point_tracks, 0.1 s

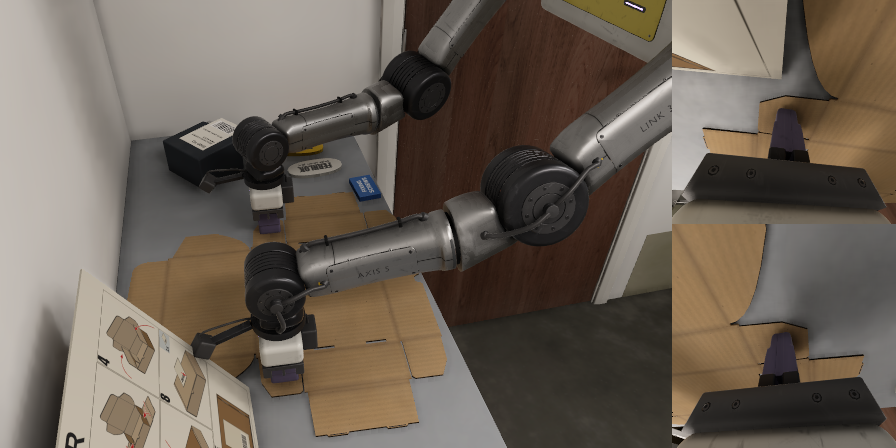R -122 3 1077, 2 78 62, -15 -61 78, 0. L -73 207 820, 2 79 61, -15 -60 78, 0. Base. Camera 686, -1 -78 -62
0: (262.5, 169.8, 1.003)
1: (268.9, 227.9, 1.070)
2: (268.3, 221.3, 1.085)
10: (276.6, 310.8, 0.747)
11: (282.6, 364.9, 0.828)
12: (283.7, 376.4, 0.812)
base: (0.000, 0.000, 0.000)

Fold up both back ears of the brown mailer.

0: (260.9, 169.2, 1.017)
1: (267.4, 226.4, 1.084)
2: (266.7, 219.7, 1.100)
10: (274.8, 306.9, 0.760)
11: (280.9, 360.2, 0.842)
12: (282.0, 371.6, 0.826)
